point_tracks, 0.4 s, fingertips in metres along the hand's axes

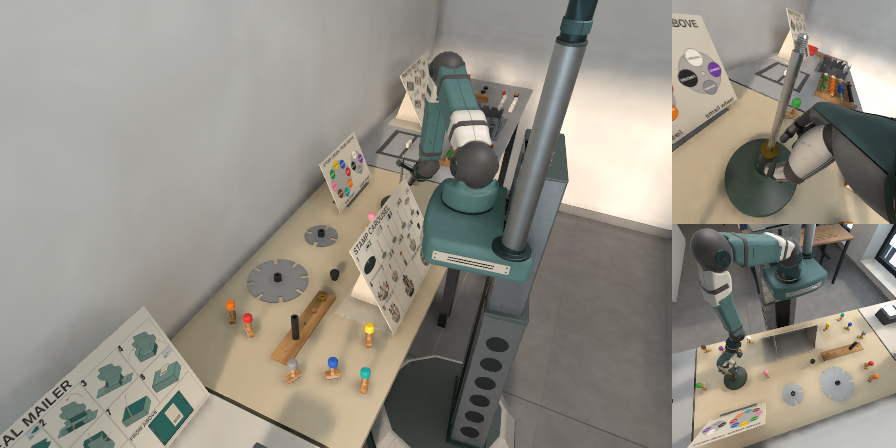R 261 -139 1905, -41 61 68, 42 -53 73, 24, tips 15 19 124, 15 74 126, 7 43 74. Base. Camera 1139, 1 -79 -61
0: (419.6, 165.0, 1.824)
1: (401.3, 189.4, 1.889)
2: (405.1, 183.9, 1.922)
3 thumb: (0.015, 0.019, 0.124)
4 index: (0.015, 0.074, 0.126)
5 middle: (0.007, 0.043, 0.074)
base: (0.000, 0.000, 0.000)

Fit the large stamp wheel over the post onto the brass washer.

0: (426.9, 163.2, 1.806)
1: (408.0, 187.6, 1.873)
2: (412.2, 182.1, 1.905)
3 thumb: (0.016, 0.019, 0.124)
4 index: (0.015, 0.075, 0.126)
